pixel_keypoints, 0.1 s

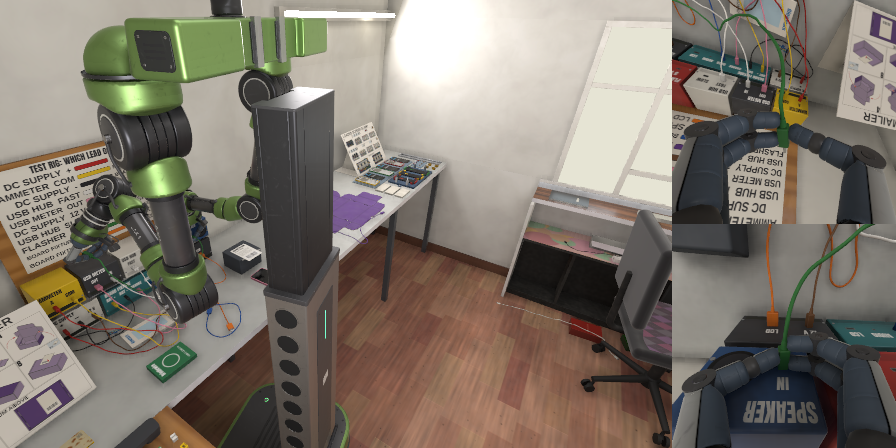R -587 65 1497, -11 84 54, -43 45 -78, 4, tips 0 -11 127, 12 10 130, -12 9 131. L -687 94 1006, -44 64 63, -39 50 -77, 6, tips 0 12 127, 12 -11 129, -12 -11 130. Base. Camera 1757, 2 -86 -50

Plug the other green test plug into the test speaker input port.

R355485500360521496357523503t500512492i500488493m500487492 L255509500251552503257546497t500496498i500503499m500503499 B500500500
